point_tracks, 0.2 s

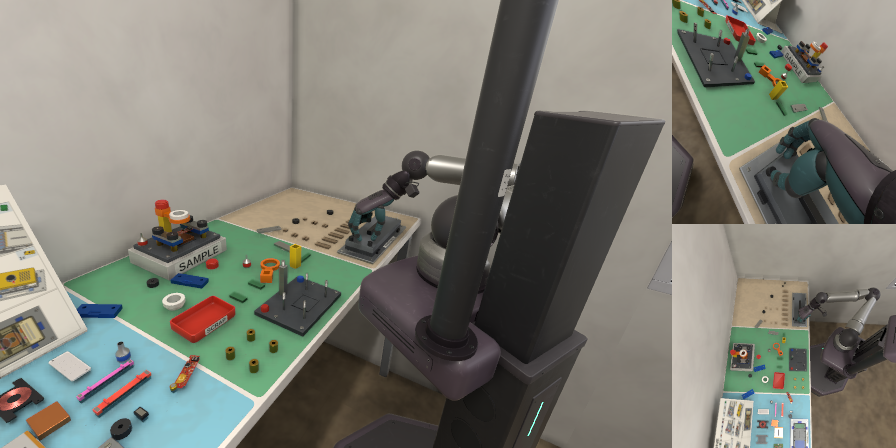R 86 34 969, -6 91 41, -100 -5 -5, 25, tips 15 27 125, 24 67 125, 6 67 126, -10 40 61, -22 40 55. Base. Camera 487, 6 -91 -41
0: (369.9, 195.1, 0.920)
1: (373.4, 235.4, 0.971)
2: (357.6, 234.7, 0.968)
3: (0.015, 0.027, 0.125)
4: (0.024, 0.067, 0.125)
5: (0.006, 0.067, 0.126)
6: (-0.010, 0.040, 0.061)
7: (-0.022, 0.040, 0.055)
base: (0.000, 0.000, 0.000)

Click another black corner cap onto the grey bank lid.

0: (365.8, 196.9, 0.924)
1: (369.4, 237.0, 0.974)
2: (353.7, 236.3, 0.972)
4: (0.024, 0.066, 0.125)
6: (-0.010, 0.040, 0.063)
7: (-0.021, 0.039, 0.059)
